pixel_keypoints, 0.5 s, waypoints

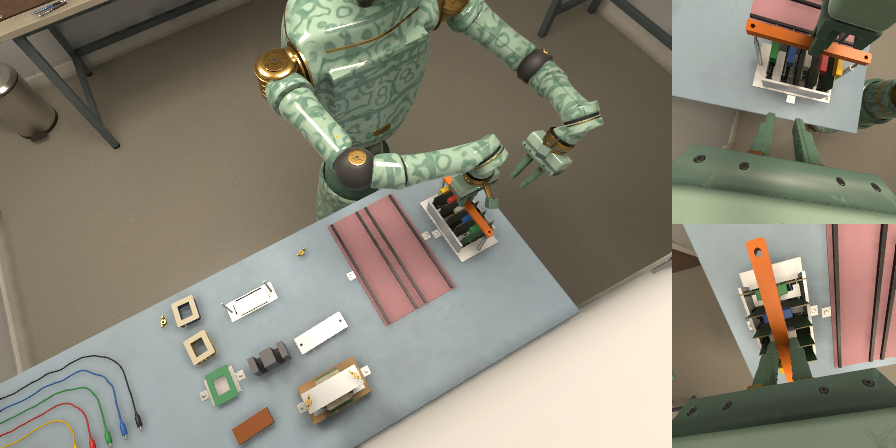R 341 -65 1153, 5 42 91, -88 45 -16, 17. L 479 -117 1139, -35 58 73, -47 -79 40, 26. Base. Camera 1175, -7 -41 -91

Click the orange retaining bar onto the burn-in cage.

R636429505629460503624465506 L714383500 B500500500
